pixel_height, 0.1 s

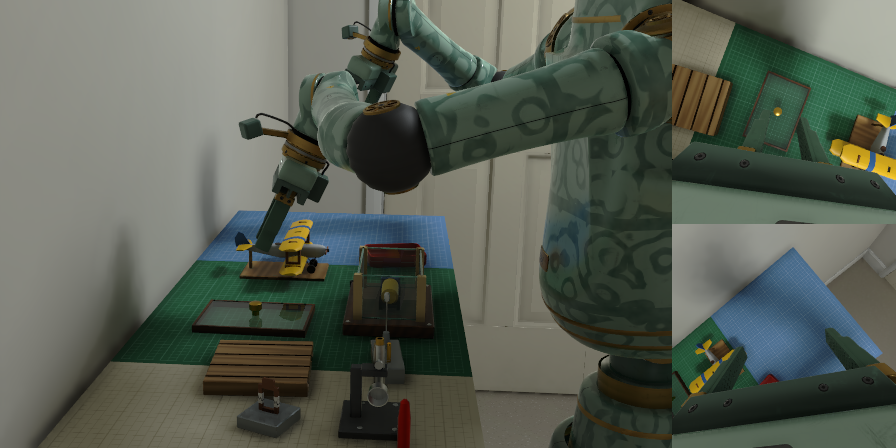R 27 194 1566, -40 89 23, 51 1 86, 110. L -96 308 1124, -42 90 -4, -6 2 100, 38. Base. Camera 429, 0 25 97, 100 -1 0

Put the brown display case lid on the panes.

L255256095500499501500 B500500500
